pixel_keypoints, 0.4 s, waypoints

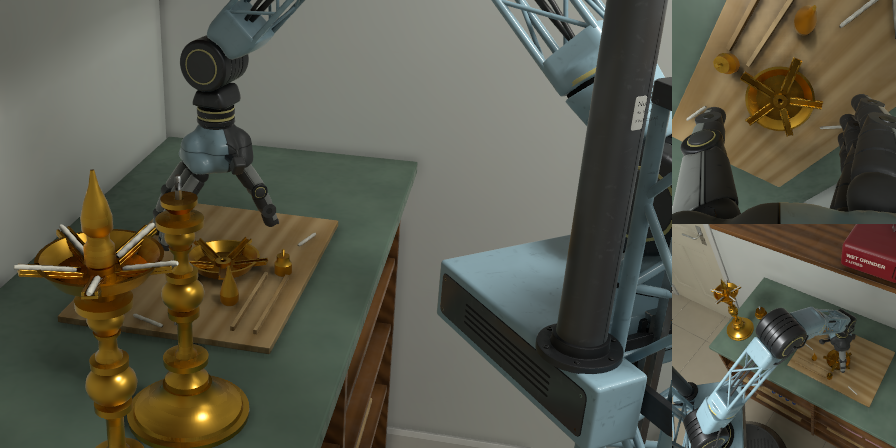R -196 -1 1539, -3 90 43, -91 15 -39, 152, tips 0 -93 176, 30 96 176, 0 90 178, -30 95 176. Base. Camera 756, 3 -90 -43

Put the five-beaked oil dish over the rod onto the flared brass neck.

R381401501429490500333512502t500504500i500491502m500497500r500492502 B500500500
